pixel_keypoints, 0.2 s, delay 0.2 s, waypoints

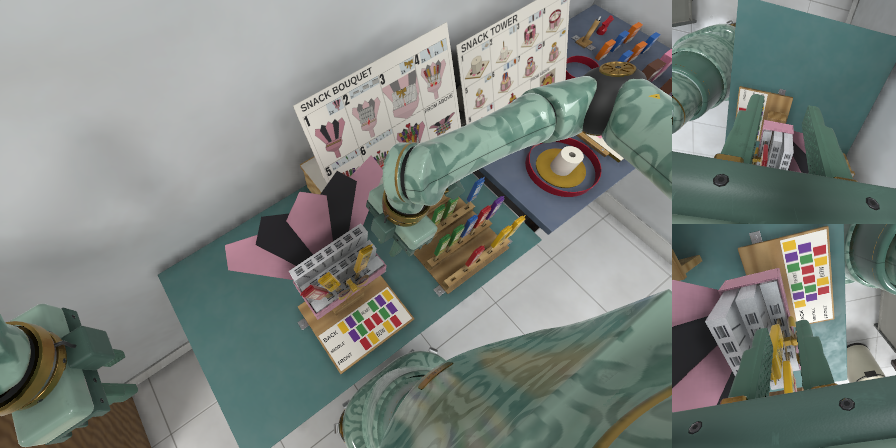R 98 35 642, -3 48 88, 58 72 -38, 22. L -253 175 411, 6 43 90, -56 -73 38, 34. Base. Camera 905, -5 -43 -90

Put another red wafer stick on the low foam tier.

R617483589586516577606547571 L197713498274692499290754499 B500500500
